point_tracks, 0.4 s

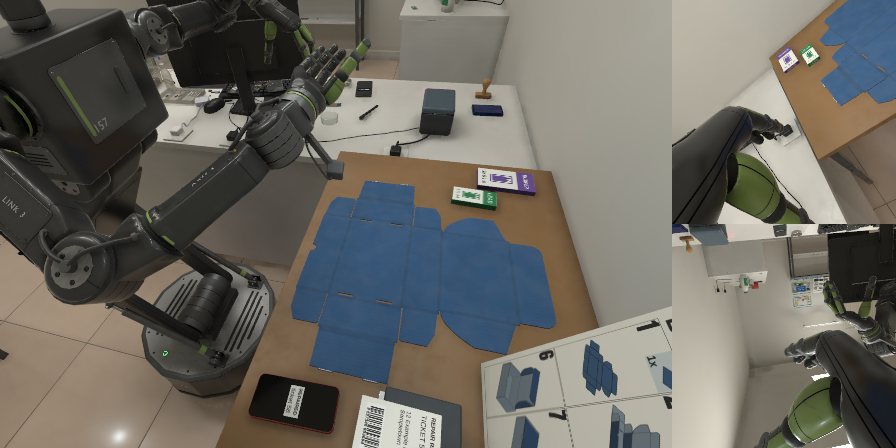R 29 -285 557, 65 -75 -7, -23 -28 93, 96, tips 15 -12 123, 21 106 124, 4 106 125, -13 107 122, -28 104 102. L -123 -425 862, 5 69 72, -97 -13 20, 96, tips 15 12 123, 21 -106 124, 4 -106 125, -13 -107 122, -28 -104 102. Base. Camera 609, -6 -69 -72
0: (306.0, 108.8, 0.565)
1: (362.9, 45.7, 0.503)
2: (343.8, 59.5, 0.611)
3: (0.015, -0.012, 0.123)
4: (0.021, 0.106, 0.124)
5: (0.004, 0.106, 0.125)
6: (-0.013, 0.107, 0.122)
7: (-0.028, 0.104, 0.102)
10: (279.6, 5.5, 0.776)
11: (266.9, 58.5, 0.874)
12: (308.9, 60.1, 0.851)
13: (0.015, 0.012, 0.123)
14: (0.021, -0.106, 0.124)
15: (0.004, -0.106, 0.125)
16: (-0.013, -0.107, 0.122)
17: (-0.028, -0.104, 0.102)
base: (0.000, 0.000, 0.000)

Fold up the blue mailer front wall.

0: (337.2, 133.3, 0.518)
1: (417.1, 163.9, 0.478)
2: (415.6, 97.6, 0.515)
10: (279.7, 5.4, 0.776)
11: (266.9, 58.5, 0.874)
12: (309.0, 60.0, 0.851)
